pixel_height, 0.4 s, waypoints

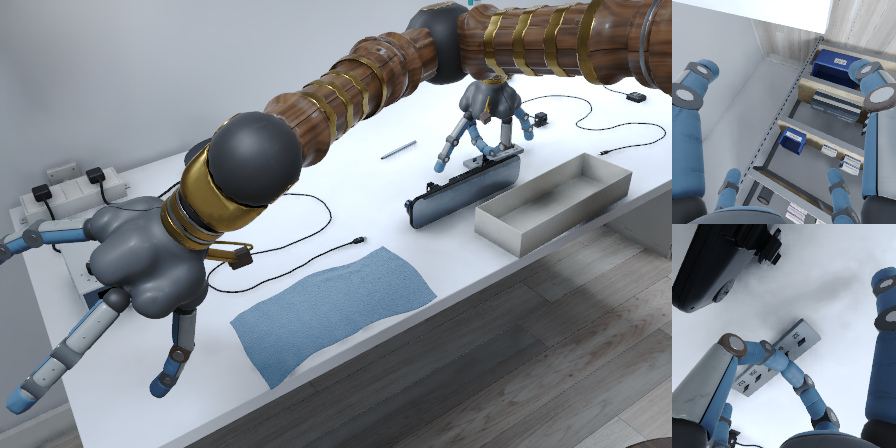R 290 687 1246, -1 100 3, -46 -3 88, 0, tips 0 -7 161, 130 0 170, 0 7 161, -127 0 169. L -307 431 473, -76 64 1, 64 76 -16, 195, tips 0 110 179, 110 0 179, 0 -110 179, -110 0 179. Camera 712, -5 57 82, 100 8 0

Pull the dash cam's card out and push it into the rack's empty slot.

R485153022500500500501t500506495i500500500m500493494r500500501 L081322281
